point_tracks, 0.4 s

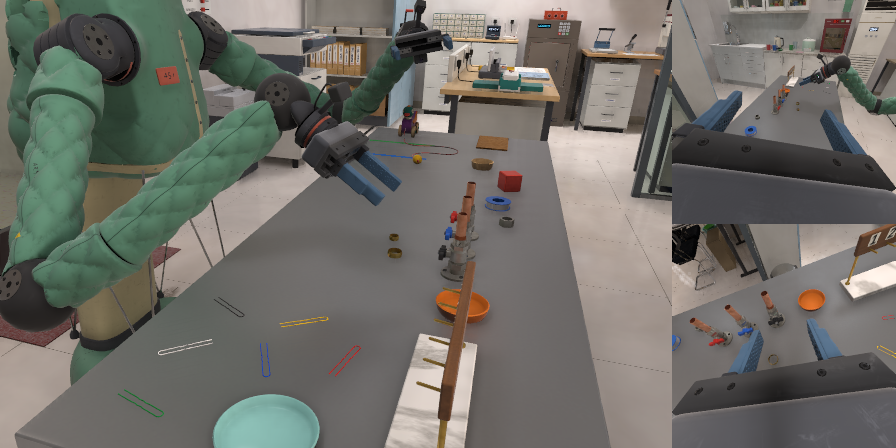R 72 -53 805, 75 65 -13, -44 34 -83, 62. L 202 -404 1238, -2 45 -89, -98 17 10, 110. Camera 387, 2 -92 -38
0: (323.7, 137.2, 0.820)
1: (392.5, 180.2, 0.839)
2: (372.4, 195.9, 0.771)
10: (416.3, 41.3, 1.346)
11: (394.6, 54.3, 1.245)
12: (450.6, 43.0, 1.232)

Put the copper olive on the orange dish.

0: (360.7, 149.8, 0.840)
1: (425.7, 194.2, 0.856)
2: (407.6, 209.4, 0.790)
10: (416.1, 41.2, 1.347)
11: (394.4, 54.1, 1.246)
12: (450.3, 42.8, 1.233)
